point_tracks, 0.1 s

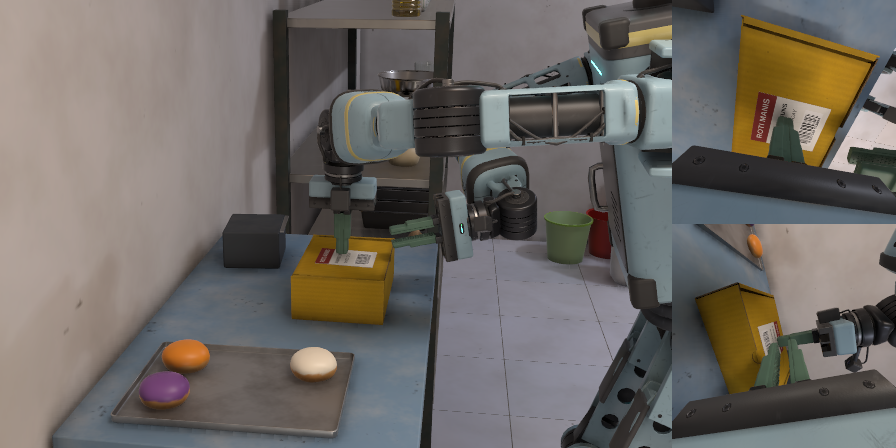R 106 21 1434, -98 19 -1, -18 -94 -28, 13. L 11 38 1463, -1 95 31, 99 5 -12, 0. Base. Camera 589, 0 -95 -31
0: (465.5, 222.2, 1.435)
1: (398.4, 244.3, 1.438)
2: (395.4, 226.2, 1.429)
10: (342.2, 178.5, 1.426)
11: (347.0, 245.1, 1.462)
12: (335.7, 244.5, 1.465)
base: (0.000, 0.000, 0.000)

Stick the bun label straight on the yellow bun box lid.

0: (473.3, 207.5, 1.425)
1: (405.7, 229.8, 1.428)
2: (402.7, 211.4, 1.419)
10: (345.9, 184.0, 1.428)
11: (351.0, 250.4, 1.464)
12: (339.4, 249.8, 1.467)
